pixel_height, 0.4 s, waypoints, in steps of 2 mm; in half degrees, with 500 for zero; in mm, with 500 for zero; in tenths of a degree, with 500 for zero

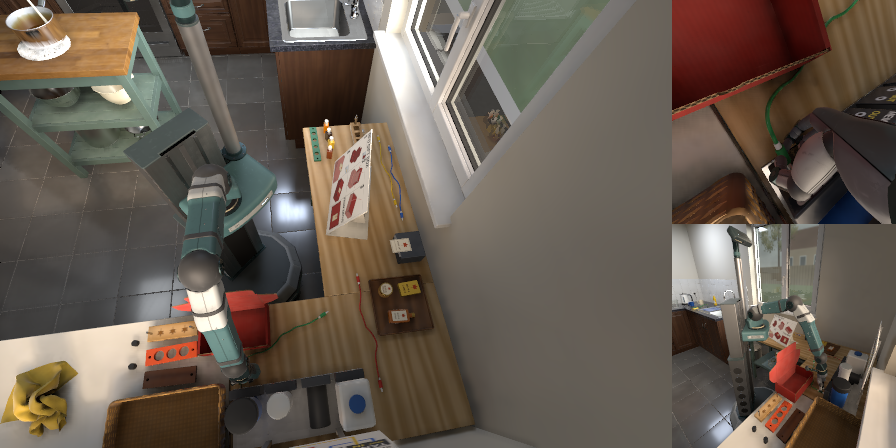R -264 1240 -26, -50 74 -45, 74 64 23, 2, tips 18 34 106, 20 57 107, 7 45 62. Base. Camera 2037, 6 89 44, 100 -6 0

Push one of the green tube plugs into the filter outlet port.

R239383399500500500498t500509495i501492495m500500500 B500500500
